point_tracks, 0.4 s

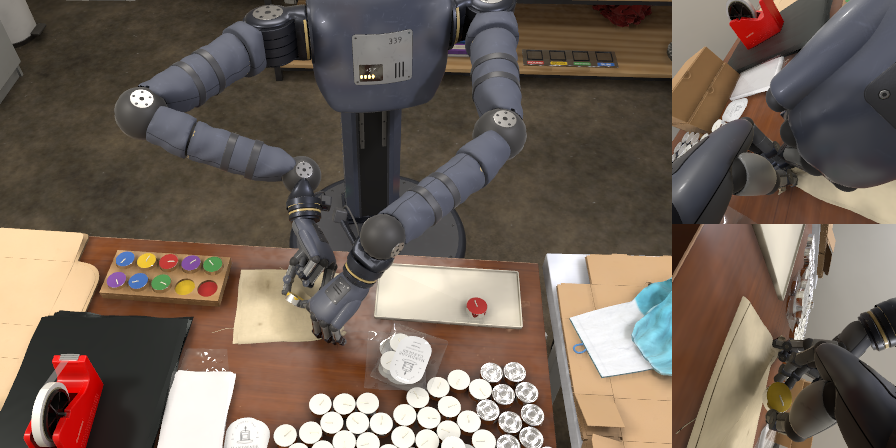R -68 130 1199, -47 88 5, 78 44 -44, 32, tips 15 21 125, 24 68 126, 6 68 125, -10 42 59, -22 40 54. L -9 185 1184, 6 65 76, 83 -45 32, 0, tips 15 -38 126, 21 -52 126, 4 -51 127, -13 -47 122, -28 -49 109. Base. Camera 1032, -5 -65 -76
0: (328.6, 236.6, 1.193)
1: (287.0, 287.6, 1.210)
2: (308.5, 301.5, 1.187)
3: (0.015, 0.021, 0.125)
4: (0.024, 0.068, 0.126)
5: (0.006, 0.068, 0.125)
6: (-0.010, 0.042, 0.059)
7: (-0.022, 0.040, 0.054)
10: (325.6, 287.3, 1.093)
11: (334.6, 323.1, 1.187)
12: (325.3, 328.7, 1.181)
13: (0.015, -0.038, 0.126)
14: (0.021, -0.052, 0.126)
15: (0.004, -0.051, 0.127)
16: (-0.013, -0.047, 0.122)
17: (-0.028, -0.049, 0.109)
base: (0.000, 0.000, 0.000)

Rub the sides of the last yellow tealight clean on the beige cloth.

0: (335.3, 244.4, 1.216)
1: (295.8, 296.5, 1.220)
2: (311.3, 306.1, 1.204)
3: (0.016, 0.026, 0.124)
4: (0.023, 0.065, 0.125)
5: (0.006, 0.067, 0.124)
6: (-0.010, 0.040, 0.063)
7: (-0.021, 0.039, 0.057)
10: (325.8, 288.4, 1.095)
11: (334.9, 324.0, 1.189)
12: (325.7, 329.5, 1.182)
13: (0.017, -0.064, 0.117)
14: (0.019, -0.038, 0.121)
15: (0.005, -0.045, 0.123)
16: (-0.013, -0.048, 0.122)
